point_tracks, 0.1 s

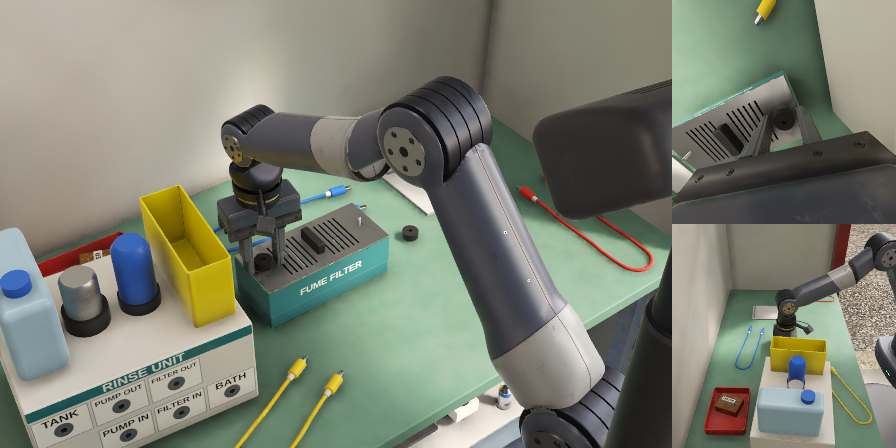R -108 54 1378, 1 76 65, -89 31 -35, 36. Base. Camera 1037, 0 -76 -65
0: (257.1, 196.2, 1.301)
1: (279.6, 253.2, 1.388)
2: (244.9, 265.3, 1.369)
base: (0.000, 0.000, 0.000)

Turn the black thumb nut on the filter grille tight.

0: (257.1, 196.4, 1.302)
1: (268.7, 257.2, 1.383)
2: (256.2, 261.6, 1.376)
